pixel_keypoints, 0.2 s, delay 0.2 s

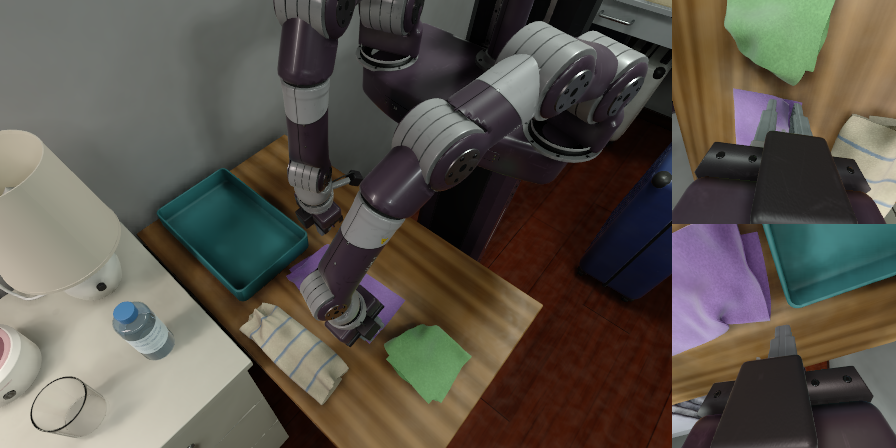R -27 8 902, 8 44 89, -64 -66 39, 0. L 69 204 793, 38 44 81, -65 75 -10, 22. Base. Camera 790, -2 -60 -80

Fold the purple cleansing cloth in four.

R481466498491510498485502498 L517629479526667484541643485 B500500500
